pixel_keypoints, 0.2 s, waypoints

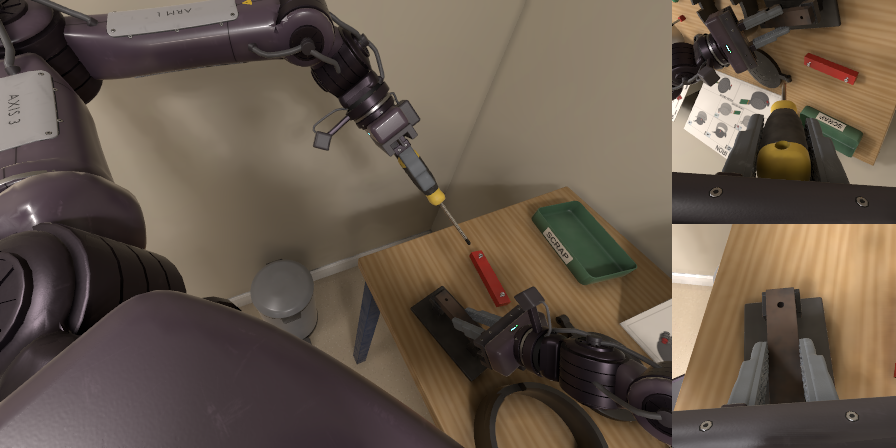R 243 179 587, -38 -4 92, 83 -44 33, 25. L 135 -73 497, 62 71 32, -5 -37 93, 33. Base. Camera 1507, 0 -59 -81

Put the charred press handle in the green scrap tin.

R692675479627641490634633476 L540337500582427470586432531 B500500500
